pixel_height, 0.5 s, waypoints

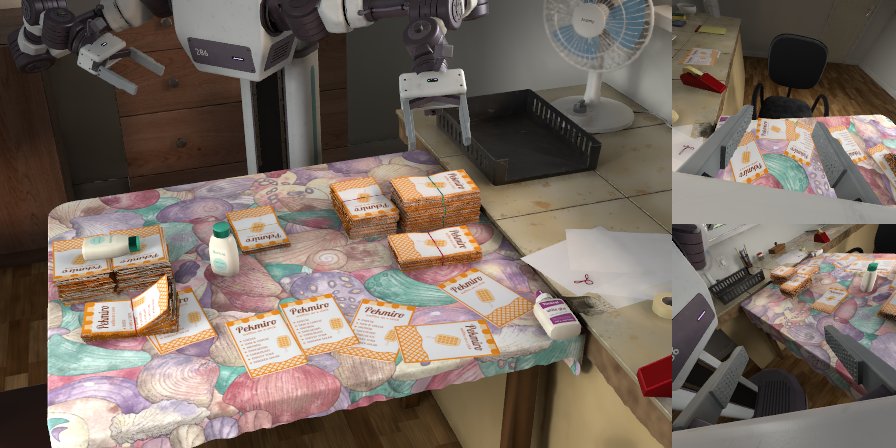R -439 683 1827, 85 42 -31, -35 3 -94, 104. L 157 613 1319, 3 43 -90, -100 7 0, 79. Camera 902, -1 50 86, 100 2 0

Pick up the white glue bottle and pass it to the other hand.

R144077219500500500500 L541204201499479508495
